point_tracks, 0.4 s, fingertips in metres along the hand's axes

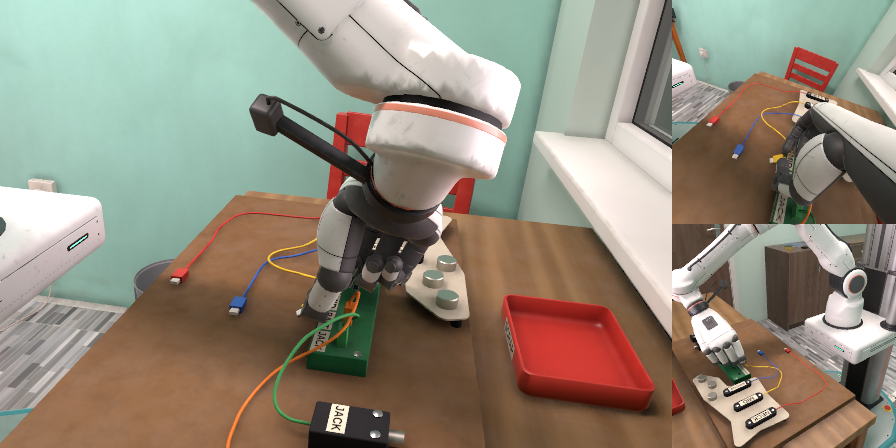R -19 82 587, -38 82 43, 22 -37 90, 2, tips 24 49 154, 25 84 157, 9 62 105, -14 57 94, -30 55 84. Base. Camera 1106, 6 -92 -40
0: (362.1, 206.4, 0.536)
1: (314.9, 305.0, 0.577)
2: (320.0, 294.7, 0.597)
3 thumb: (0.024, 0.049, 0.154)
4 index: (0.025, 0.084, 0.157)
5 middle: (0.009, 0.062, 0.105)
6 ring: (-0.014, 0.057, 0.094)
7 little: (-0.030, 0.055, 0.084)
base: (0.000, 0.000, 0.000)

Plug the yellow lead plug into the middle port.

0: (358.7, 204.8, 0.536)
1: (315.4, 305.0, 0.578)
2: (320.3, 294.5, 0.598)
4 index: (0.025, 0.083, 0.157)
7 little: (-0.030, 0.056, 0.084)
